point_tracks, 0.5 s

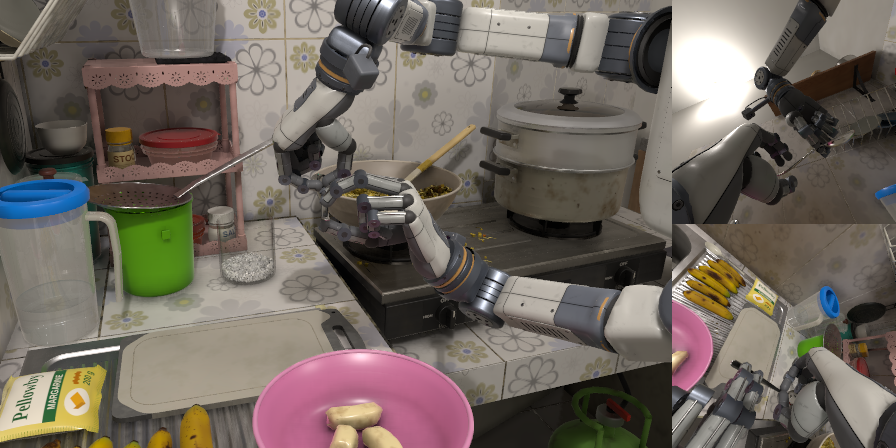R -17 -41 716, 25 79 56, -97 19 15, 0, tips 18 37 106, 20 51 107, 6 44 67, -10 42 59, -22 41 54. L -5 -15 658, -100 -2 -5, -4 88 47, 20, tips 15 -29 124, 23 -65 125, 6 -64 125, -10 -41 66, -21 -39 60. Camera 455, 0 -94 -35
0: (293.2, 101.1, 0.648)
1: (329.2, 187.7, 0.714)
2: (313.5, 191.0, 0.717)
3: (0.018, 0.037, 0.106)
4: (0.020, 0.051, 0.107)
5: (0.006, 0.044, 0.067)
6: (-0.010, 0.042, 0.059)
7: (-0.022, 0.041, 0.054)
10: (435.9, 212.3, 0.664)
11: (330.3, 225.7, 0.668)
12: (331.6, 194.0, 0.648)
13: (0.015, -0.029, 0.124)
14: (0.023, -0.065, 0.125)
15: (0.006, -0.064, 0.125)
16: (-0.010, -0.041, 0.066)
17: (-0.021, -0.039, 0.060)

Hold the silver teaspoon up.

0: (293.0, 100.9, 0.649)
1: (329.2, 187.6, 0.714)
2: (313.1, 190.9, 0.718)
3: (0.019, 0.041, 0.104)
4: (0.020, 0.049, 0.107)
7: (-0.021, 0.041, 0.054)
10: (434.7, 212.2, 0.664)
11: (329.3, 221.9, 0.665)
12: (330.3, 197.8, 0.651)
13: (0.015, -0.035, 0.124)
14: (0.023, -0.060, 0.125)
15: (0.006, -0.060, 0.125)
17: (-0.021, -0.039, 0.059)
